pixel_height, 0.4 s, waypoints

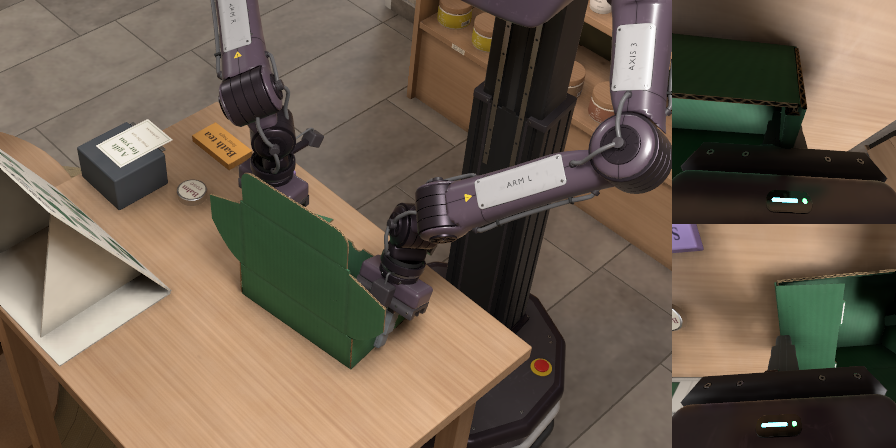R -63 1282 1231, 0 100 0, 76 0 -64, 0. L 105 1366 1076, -24 92 -29, 76 0 -64, 9. Base. Camera 1385, 2 72 70, 100 -3 0

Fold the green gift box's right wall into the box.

R273227102500500500540 L376340002498501503499
